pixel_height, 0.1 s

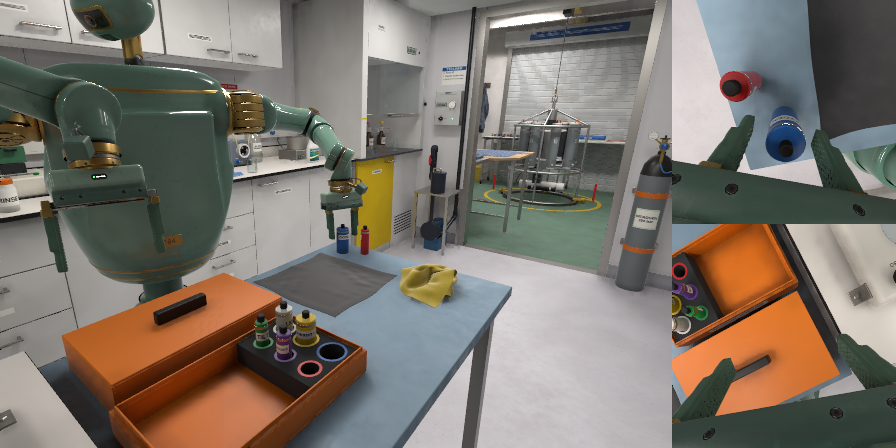R -316 193 494, 20 94 -27, -80 0 -60, 110. L 20 333 1015, 5 99 -9, -89 1 -46, 62. Base. Camera 391, 0 29 96, 100 0 0

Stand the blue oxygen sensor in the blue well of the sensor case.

R113253199 L342232058500500500468 B500500500
